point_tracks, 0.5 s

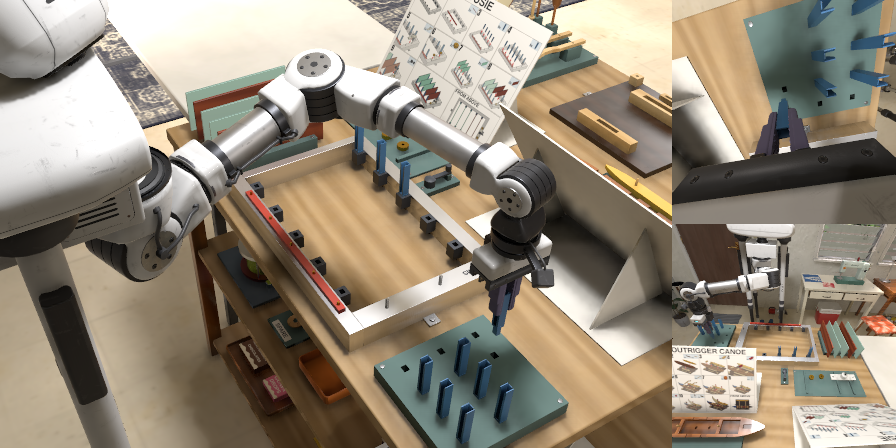R 254 122 1169, 1 76 65, -87 33 -37, 13. Base. Camera 992, 0 -76 -65
0: (512.3, 244.4, 1.091)
1: (509.4, 298.4, 1.175)
2: (492.2, 306.3, 1.163)
base: (0.000, 0.000, 0.000)

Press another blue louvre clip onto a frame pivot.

0: (479.9, 175.2, 1.173)
1: (475.9, 231.5, 1.255)
2: (465.9, 235.7, 1.247)
